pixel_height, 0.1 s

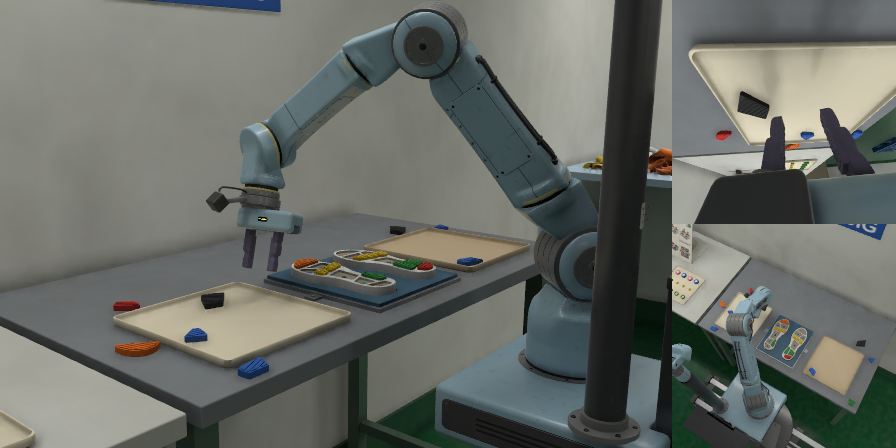R -140 306 1174, -13 95 -26, 89 0 -46, 37. Base. Camera 382, 0 20 98, 100 0 0

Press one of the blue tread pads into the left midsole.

R229271073511487495500
